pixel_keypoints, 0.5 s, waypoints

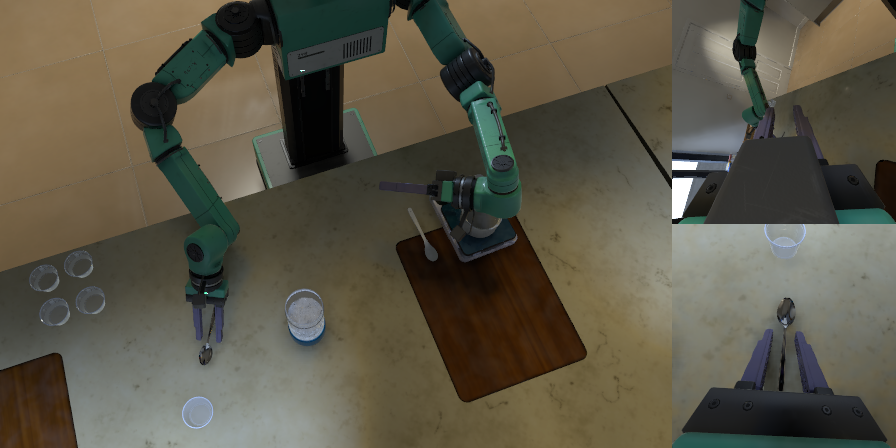R -274 240 1375, -6 86 50, -99 -10 5, 32. L 106 -77 1291, -93 -11 35, 36 -3 93, 27. Camera 1363, 0 -42 -91

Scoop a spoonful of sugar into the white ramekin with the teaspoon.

R371597500378665501369663500 L609450500
